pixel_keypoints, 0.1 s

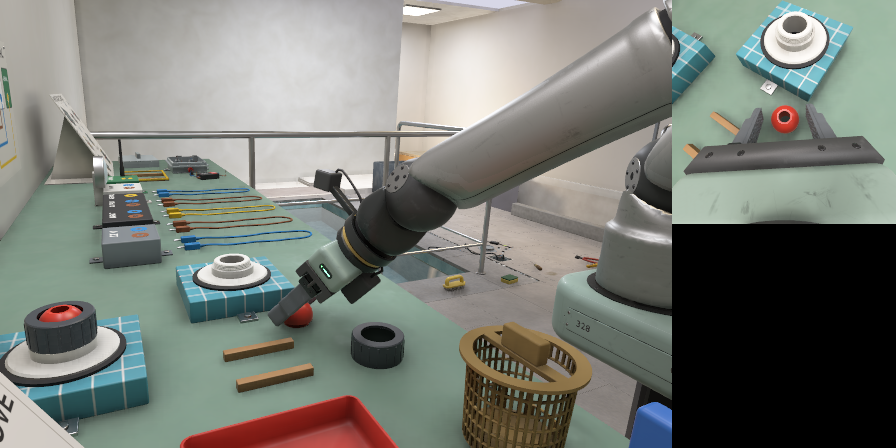R -52 102 605, -63 60 49, 47 -21 86, 62. Camera 283, 3 -97 -26

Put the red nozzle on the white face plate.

R520538500446629520470607482
